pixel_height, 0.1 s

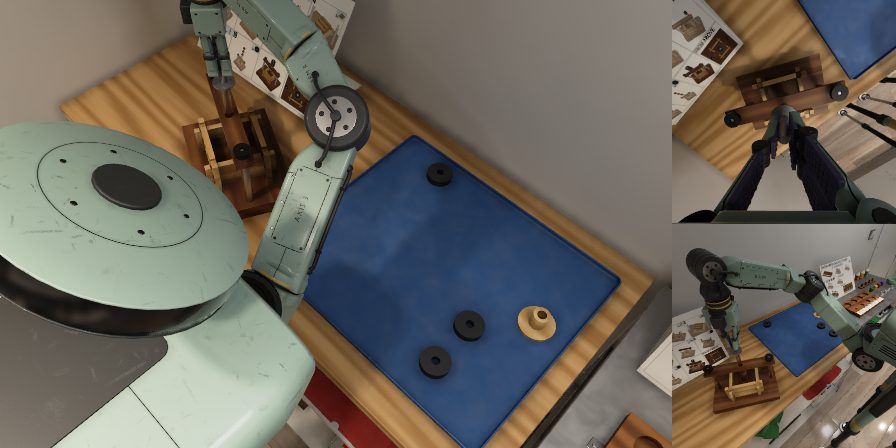R -203 742 883, 1 100 1, 6 1 -100, 12. Base. Camera 1046, 2 82 57, 100 -2 0

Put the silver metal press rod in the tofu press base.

R219065300500500500488 B500500500
